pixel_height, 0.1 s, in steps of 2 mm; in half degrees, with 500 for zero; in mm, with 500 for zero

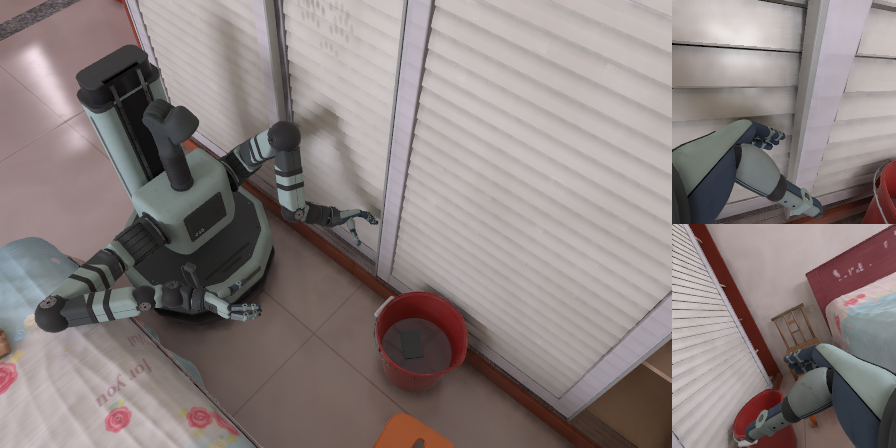R -232 1286 673, 88 17 45, 48 -15 -87, 81, tips 13 -10 103, 18 89 104, 3 90 105, -11 90 102. L 92 1449 983, 65 62 -45, -56 -1 -83, 81, tips 12 11 103, 17 -86 105, 3 -89 105, -10 -90 102. Camera 1828, 0 82 57, 100 0 0

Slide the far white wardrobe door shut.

R249294271 L368232189499501500500t500500500i500498499m500500500r500500500
